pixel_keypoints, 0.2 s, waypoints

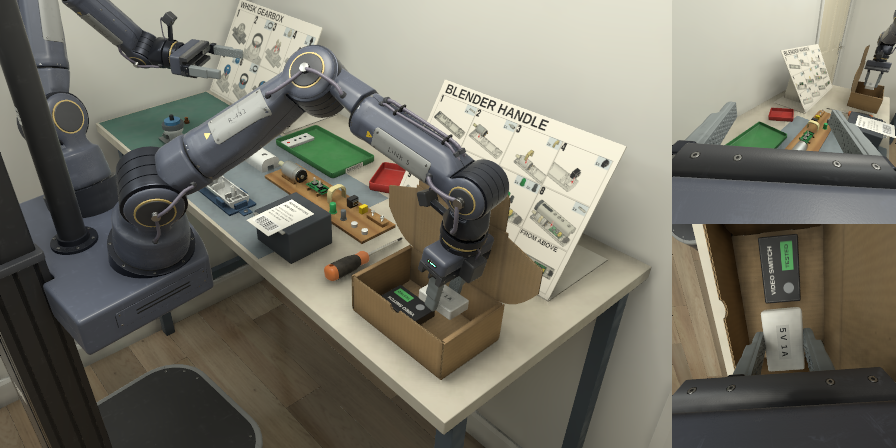R 175 115 1021, -9 73 68, 79 -36 50, 43. L -255 -376 1473, 95 21 -23, -31 58 -75, 110. Base. Camera 766, -3 -83 -56

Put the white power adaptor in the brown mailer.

R620552521593637522615616517 L346249500379276500403244500 B500500500
